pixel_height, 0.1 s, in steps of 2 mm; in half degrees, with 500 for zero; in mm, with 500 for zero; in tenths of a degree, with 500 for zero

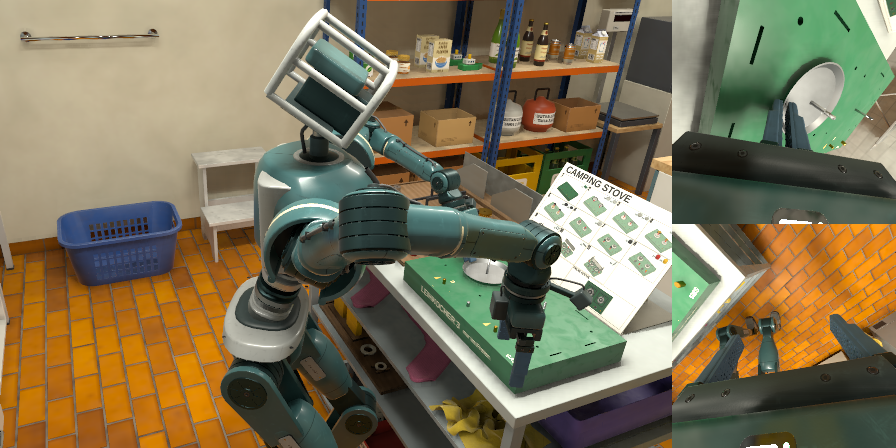R 315 626 782, 0 100 0, -9 0 -100, 110. L 379 762 1341, 33 82 -46, 48 -57 -67, 6. Base. Camera 1662, 2 45 89, 100 -4 0

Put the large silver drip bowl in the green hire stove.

R509354518 L469257450500500500507 B500500500
